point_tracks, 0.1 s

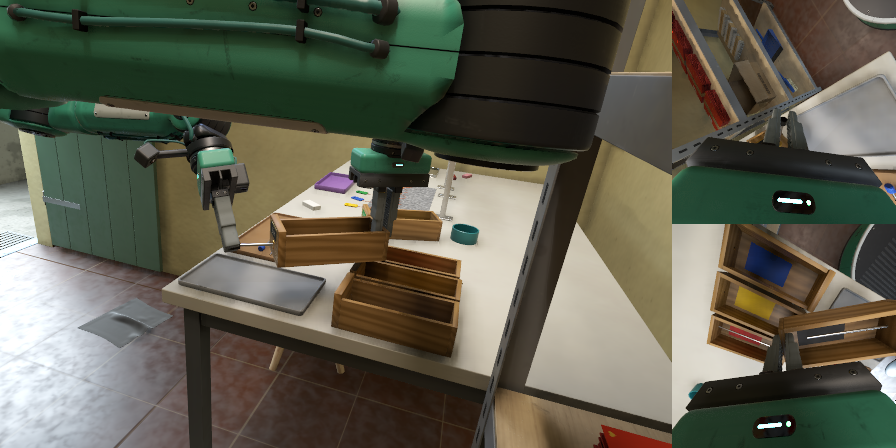R 71 7 662, -9 93 35, -95 3 -31, 6. L -152 25 611, 28 93 -25, -29 33 90, 11. Camera 358, 9 -93 -36
0: (391.2, 151.0, 0.620)
1: (388.4, 227.1, 0.666)
2: (373.0, 227.6, 0.658)
10: (212.1, 165.7, 0.641)
11: (228.6, 243.3, 0.625)
12: (230.1, 237.1, 0.597)

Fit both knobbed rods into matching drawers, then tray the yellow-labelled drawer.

0: (391.0, 150.6, 0.620)
1: (386.0, 226.9, 0.665)
2: (374.3, 227.2, 0.659)
10: (223.7, 165.5, 0.646)
11: (241.3, 241.4, 0.626)
12: (242.6, 237.3, 0.608)
